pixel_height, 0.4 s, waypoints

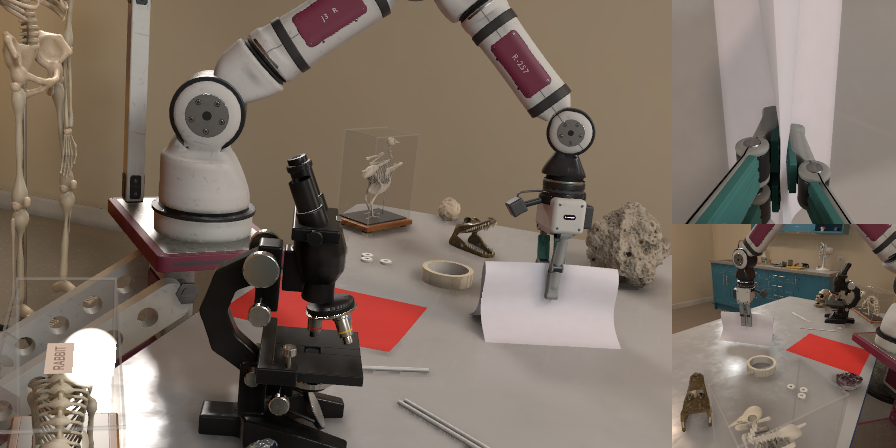R 378 422 1279, 1 100 -9, 7 -9 -99, 2. Camera 496, 2 26 96, 100 -9 0

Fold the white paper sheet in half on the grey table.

R557272106468500498506
